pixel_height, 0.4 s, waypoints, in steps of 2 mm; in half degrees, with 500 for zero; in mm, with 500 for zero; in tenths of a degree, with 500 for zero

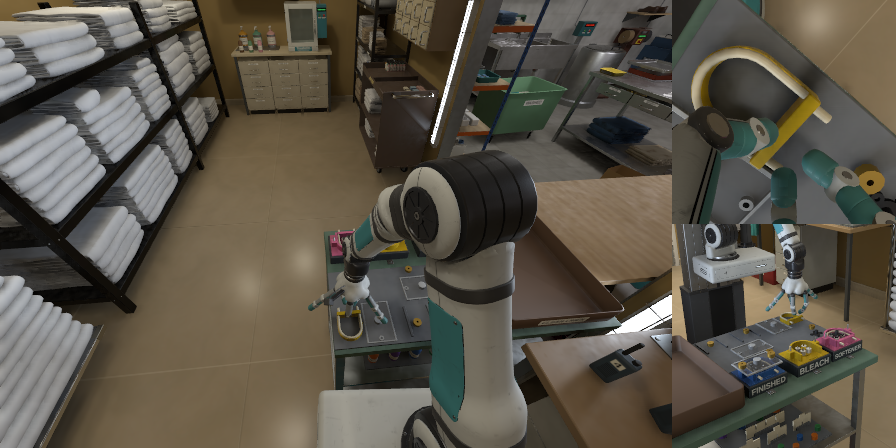R 41 755 406, -7 99 -10, 15 11 98, 24, tips 0 -20 147, 113 -37 129, 12 17 147, -12 16 147, -109 -35 132. Base. Camera 1673, 0 70 72, 100 0 0

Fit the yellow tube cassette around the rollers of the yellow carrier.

R348310444500500500491t500505500i500500500m496495500r503496500l497499497 B500500500
